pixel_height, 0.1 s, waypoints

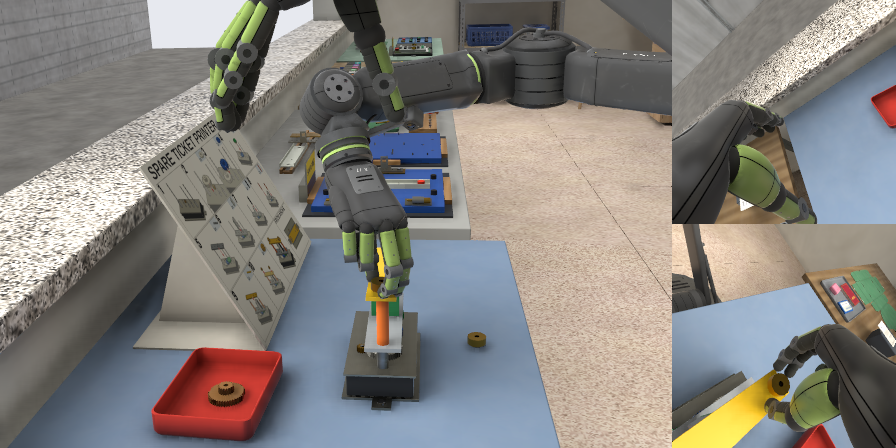R 42 360 831, 0 100 0, 38 0 -92, 32, tips 15 24 125, 24 70 126, 7 70 125, -10 41 66, -21 39 60. L -19 104 554, 0 100 0, 100 0 -5, 96, tips 15 12 123, 21 -106 124, 4 -106 125, -13 -107 122, -28 -104 102. Base. Camera 513, -1 33 94, 100 3 0

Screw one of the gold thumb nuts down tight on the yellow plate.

R380278153500395501501t500500500i500501500m500500500r500500500l500500500 L313107410500500500500 B500500500
